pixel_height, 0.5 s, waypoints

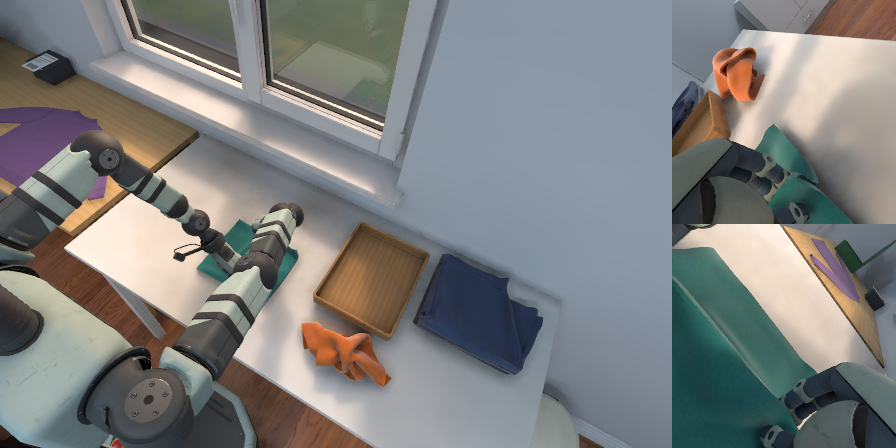R -154 1000 677, 1 100 2, -87 0 50, 3, tips 15 36 102, 18 52 105, 4 51 105, -11 47 103. L -231 999 544, -1 100 1, -87 -1 49, 4, tips 14 -36 102, 19 -52 105, 4 -52 105, -11 -50 103. Base. Camera 1028, 5 80 60, 100 -7 0

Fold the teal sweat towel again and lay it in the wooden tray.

R262228085504500498497t504532477i498474487m500485493r500497500 L229266083500500500496t505466477i497525488m500513494r500502499
